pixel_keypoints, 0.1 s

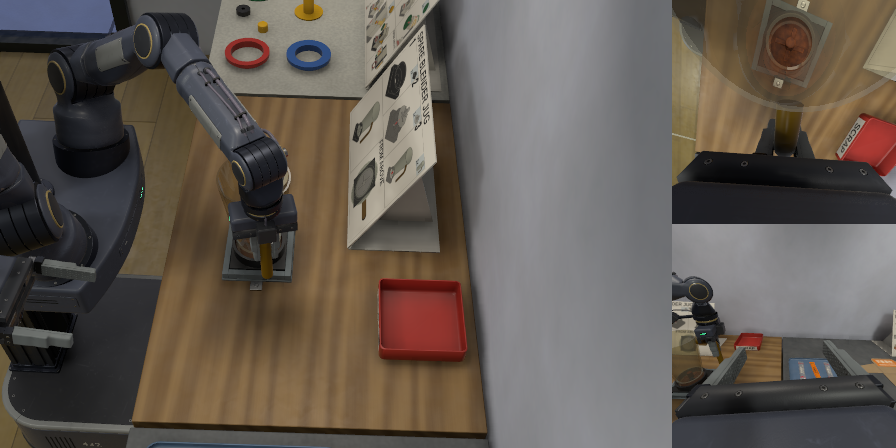R -361 113 1036, 98 15 11, -2 67 -74, 110. L -127 49 1341, -3 64 77, 98 -15 16, 21. Base. Camera 1219, 3 -65 -76

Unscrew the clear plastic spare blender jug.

R153602500253570500227675500 L446466508452529507443535507
